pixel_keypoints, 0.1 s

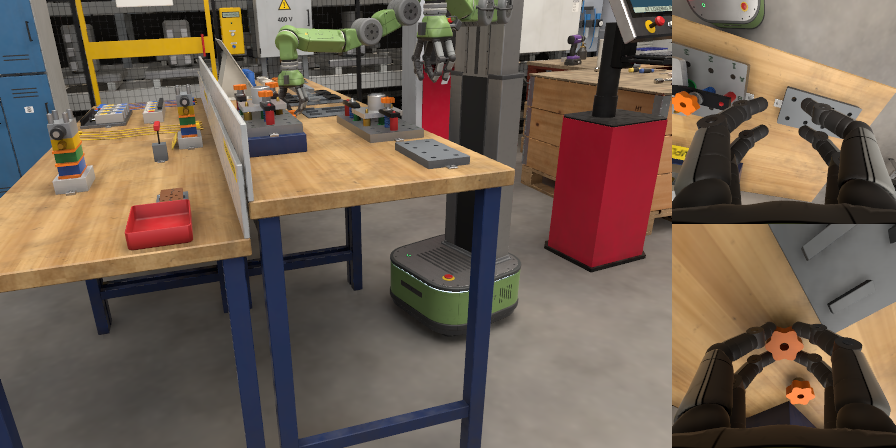R -158 -415 1937, 4 93 37, 96 6 -27, 16, tips 19 -15 145, 18 17 145, -18 17 145, -18 -17 145. L 260 -398 1403, 4 93 37, 51 30 -81, 36, tips 19 26 146, 18 -26 146, -18 -27 147, -18 27 147. Base. Camera 1225, -4 -93 -37

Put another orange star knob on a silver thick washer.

R454281500454331499459331501t499524487i500464479m500465479r500535480 L597206500603278498588276502t500500500i500500500m500500500r500501500 B500500500
